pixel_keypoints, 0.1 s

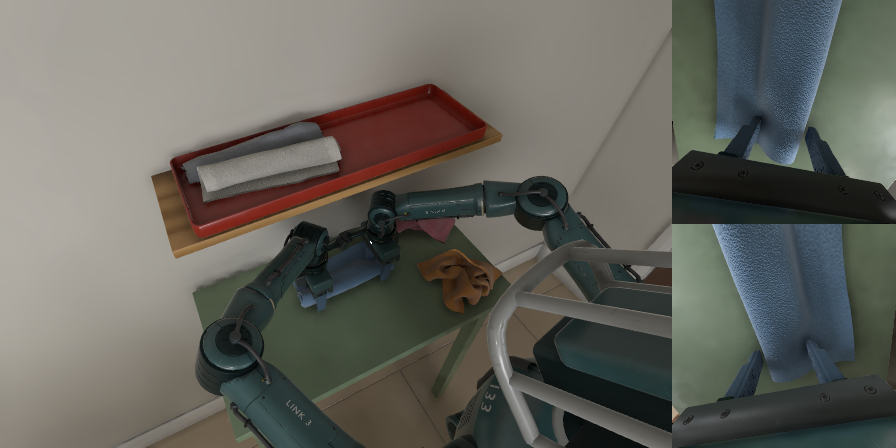R 104 104 999, 1 66 75, -45 -66 60, 61. L -51 169 945, 1 67 74, 44 67 -60, 62. Base. Camera 836, -1 -67 -75

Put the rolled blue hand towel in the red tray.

R543514501548577501532543501 L476560501486626498470582503
